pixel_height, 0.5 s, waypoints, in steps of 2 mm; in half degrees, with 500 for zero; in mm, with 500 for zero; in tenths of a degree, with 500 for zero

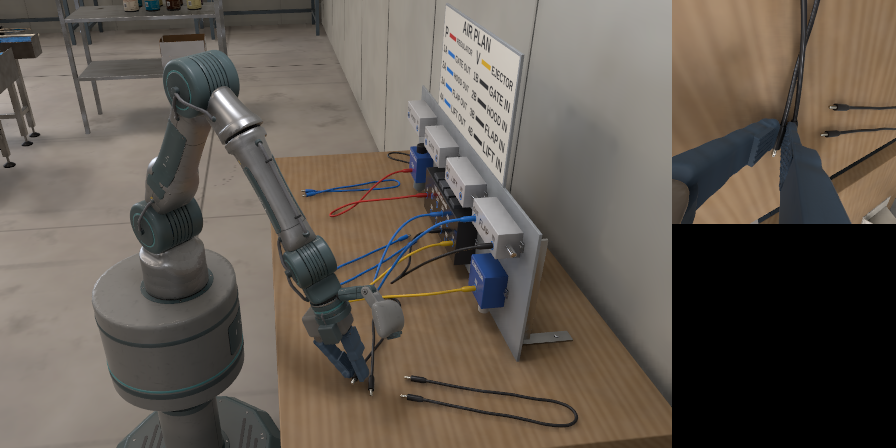R 36 832 874, 36 92 -15, 85 -39 -35, 8. Base. Camera 1663, -1 50 87, 100 1 0

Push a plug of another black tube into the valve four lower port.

R359368419500500500498 B500500500
